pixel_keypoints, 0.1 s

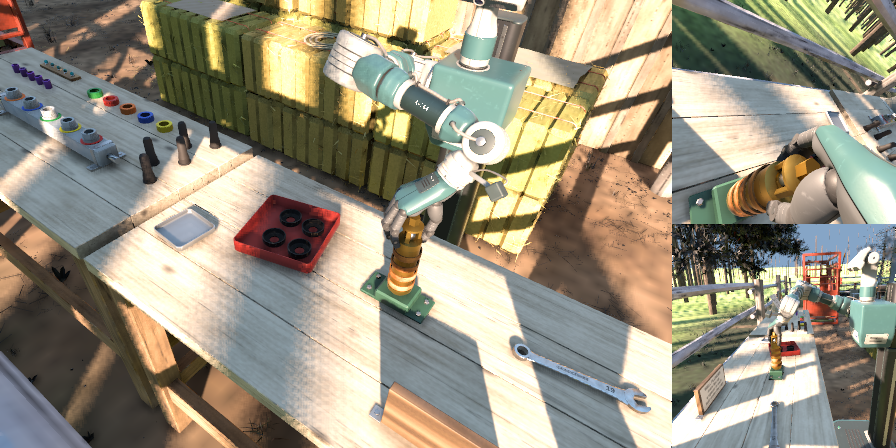R 144 28 834, -5 76 65, -99 6 -15, 38, tips 13 22 124, 23 75 125, 4 75 125, -12 69 122, -27 71 109. Base. Camera 731, 5 -76 -65

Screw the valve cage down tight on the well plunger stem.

R584445499584524492562518508t510543481i498473493m501486496r500500500l500500500 B500500500
